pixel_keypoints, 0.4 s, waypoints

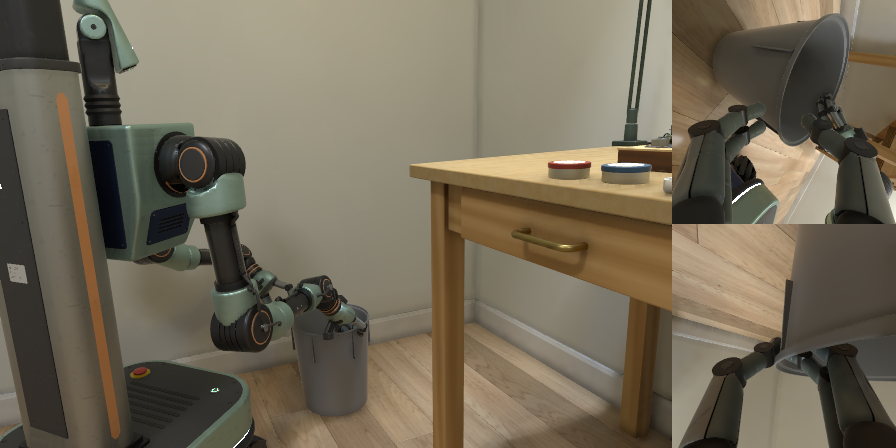R 61 311 1388, 48 60 63, -81 4 58, 0, tips 0 -7 144, 12 9 145, -12 4 146. L -146 263 1506, 72 66 -20, 58 -74 -33, 39, tips 0 28 146, 12 -28 146, -12 -28 146. Camera 855, -5 -98 -21

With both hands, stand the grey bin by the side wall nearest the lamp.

R497632502521662501513661504t500531478i500485494m500475485 L433566504459607501444622507t500500500i500500500m500500500
